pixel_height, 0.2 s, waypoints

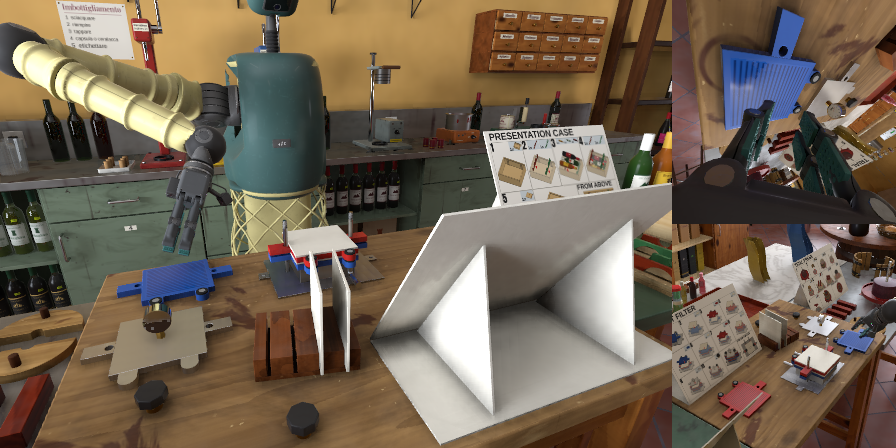R -319 306 684, -12 73 -67, 38 -59 -71, 36. Base. Camera 388, 0 36 93, 100 0 0

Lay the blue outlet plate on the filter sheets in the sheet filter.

R166246078519497496500 B500500500
